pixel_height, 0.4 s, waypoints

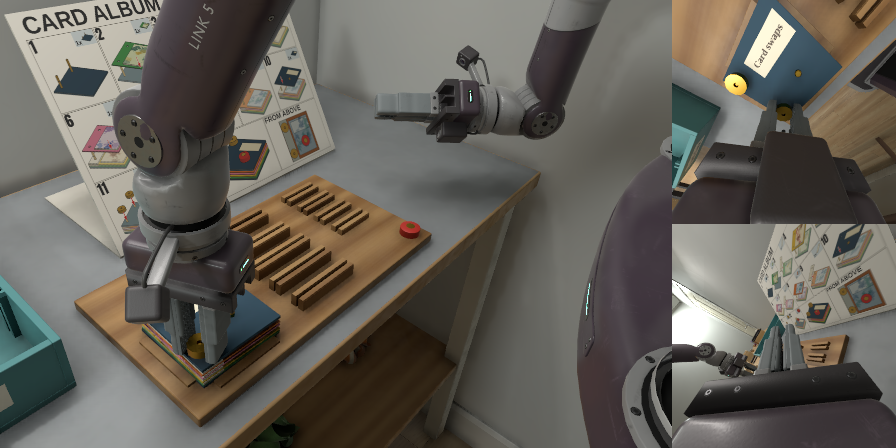R 88 301 703, -100 0 -9, -6 70 71, 8. L -102 393 345, 0 100 0, 96 0 -26, 22. Base. Camera 450, 4 59 81, 100 -7 0

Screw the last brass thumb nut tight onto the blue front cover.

R383106149500500500501 L198339057499514500478 B500500500
